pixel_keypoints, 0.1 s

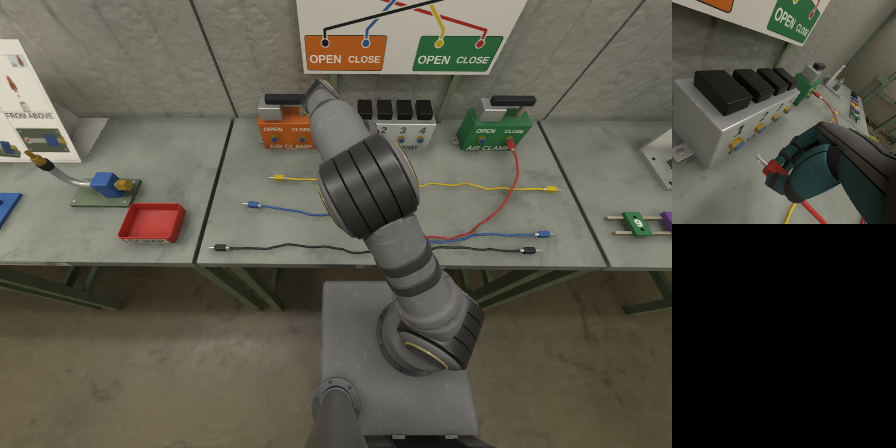R 68 -208 705, -4 28 96, 99 -13 7, 9, tips 14 29 104, 17 51 105, 4 51 104. Base. Head 0 62. Camera 618, 0 -47 -88

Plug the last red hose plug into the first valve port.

R533343541524386536532386533t501522491i500484494m500494497 E500500
